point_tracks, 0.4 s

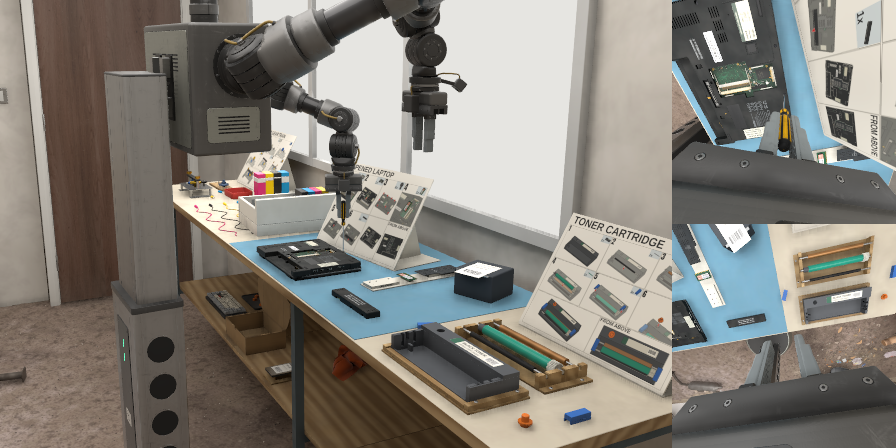R 195 -175 1616, 0 97 24, 48 21 -85, 30. L 23 -32 2211, 0 97 24, 100 -1 5, 14. Base. Camera 1457, 0 -97 -24
0: (423.5, 90.4, 1.588)
1: (415.5, 143.4, 1.638)
2: (428.5, 146.1, 1.595)
10: (342.4, 174.0, 2.183)
11: (347.8, 212.5, 2.212)
12: (336.9, 212.7, 2.210)
base: (0.000, 0.000, 0.000)

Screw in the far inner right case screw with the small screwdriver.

0: (423.4, 90.3, 1.588)
1: (415.4, 143.3, 1.638)
2: (428.3, 146.0, 1.595)
10: (343.3, 174.1, 2.184)
11: (344.9, 212.1, 2.221)
12: (341.4, 213.3, 2.205)
